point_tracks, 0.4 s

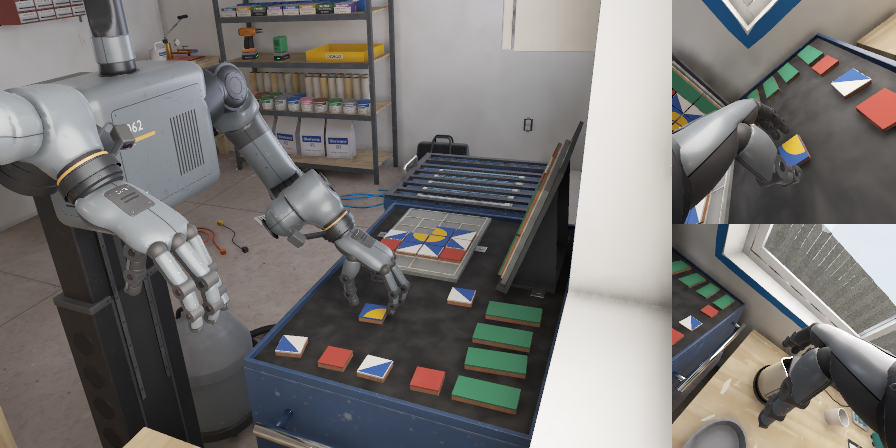R -180 78 637, 7 90 42, 89 13 -43, 96, tips 17 -13 122, 29 106 123, 6 107 125, -18 107 121. L 67 139 1035, 9 90 42, -93 -8 36, 54, tips 17 -11 123, 27 -82 125, 6 -82 124, -13 -40 67. Base. Camera 597, -7 -90 -42
0: (149.8, 192.8, 0.586)
1: (132.8, 284.1, 0.662)
2: (214.1, 303.8, 0.612)
3: (0.017, -0.013, 0.122)
4: (0.029, 0.106, 0.123)
5: (0.006, 0.107, 0.125)
6: (-0.018, 0.107, 0.121)
10: (367.9, 240.9, 0.984)
11: (352.8, 297.9, 1.048)
12: (392.2, 303.1, 1.022)
13: (0.017, -0.011, 0.123)
14: (0.027, -0.082, 0.125)
15: (0.006, -0.082, 0.124)
16: (-0.013, -0.040, 0.067)
base: (0.000, 0.000, 0.000)

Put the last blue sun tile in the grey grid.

0: (149.9, 192.6, 0.587)
1: (132.9, 283.9, 0.662)
2: (214.2, 303.6, 0.612)
10: (368.4, 248.1, 0.991)
11: (353.4, 304.2, 1.055)
12: (392.5, 309.5, 1.028)
16: (-0.013, -0.040, 0.066)
